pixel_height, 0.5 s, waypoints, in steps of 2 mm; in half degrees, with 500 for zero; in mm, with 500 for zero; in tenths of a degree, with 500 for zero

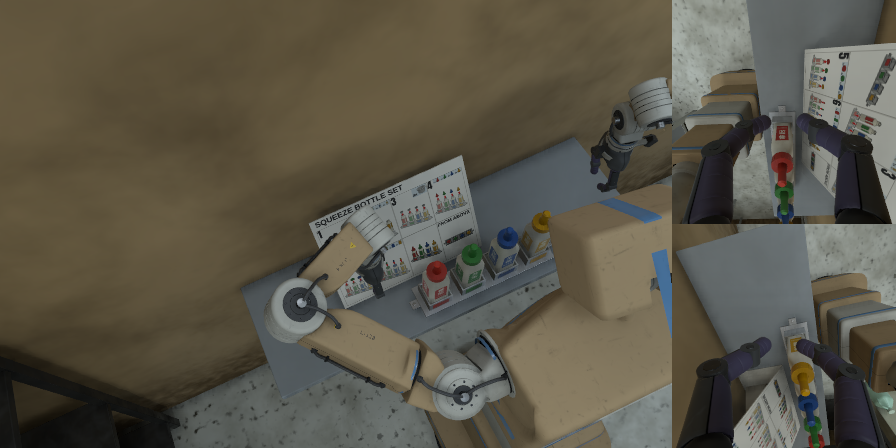R 464 1226 687, -3 100 0, 15 0 -99, 26, tips 0 -22 146, 0 21 147. L -74 1226 452, 0 100 0, -40 0 92, 26, tips 0 22 146, 0 -21 146. Base. Camera 2286, -11 89 44, 99 13 0

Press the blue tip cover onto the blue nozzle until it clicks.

R602174530500500497501t500500500i500500500 L371281530500500500499t500500500i500500500 B500500500
